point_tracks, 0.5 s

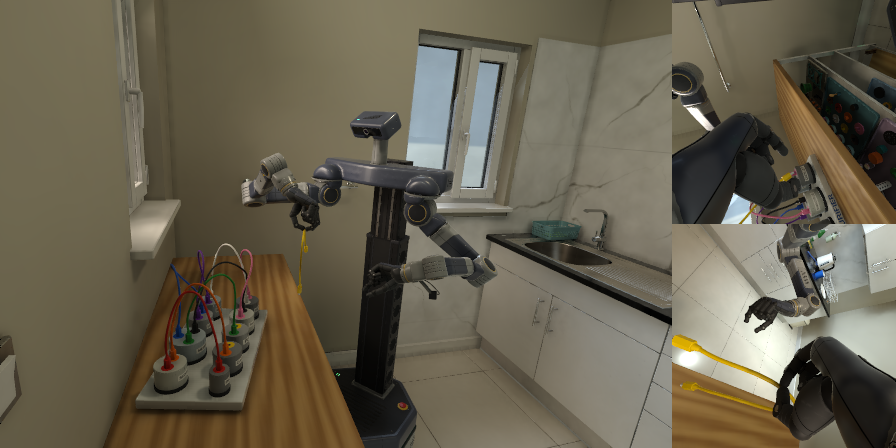R -97 24 1183, -5 98 -21, 100 6 3, 0, tips 18 39 108, 19 53 109, 7 45 63, -10 43 55, -22 42 51. L 105 221 1231, -85 52 -4, 20 27 -94, 19, tips 15 -23 124, 15 -70 125, 6 -44 74, -10 -40 66, -21 -40 60. Base. Camera 1504, 6 -96 -26
0: (306.6, 194.0, 1.208)
1: (301.0, 230.4, 1.183)
2: (307.3, 230.8, 1.183)
3: (0.018, 0.039, 0.108)
4: (0.019, 0.053, 0.109)
5: (0.007, 0.045, 0.063)
6: (-0.010, 0.043, 0.055)
7: (-0.022, 0.042, 0.051)
10: (397.9, 271.1, 1.235)
11: (368.6, 293.0, 1.212)
12: (365.3, 287.8, 1.249)
13: (0.015, -0.023, 0.124)
14: (0.015, -0.070, 0.125)
15: (0.006, -0.044, 0.074)
16: (-0.010, -0.040, 0.066)
17: (-0.021, -0.040, 0.060)
base: (0.000, 0.000, 0.000)

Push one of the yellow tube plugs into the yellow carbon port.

0: (306.2, 193.9, 1.209)
1: (300.6, 230.2, 1.184)
2: (306.9, 230.6, 1.185)
3: (0.019, 0.054, 0.098)
4: (0.022, 0.039, 0.099)
5: (0.007, 0.045, 0.062)
7: (-0.022, 0.042, 0.050)
10: (397.9, 271.1, 1.235)
11: (368.7, 293.0, 1.212)
12: (365.3, 287.9, 1.249)
15: (0.006, -0.043, 0.074)
16: (-0.010, -0.040, 0.065)
17: (-0.021, -0.039, 0.059)
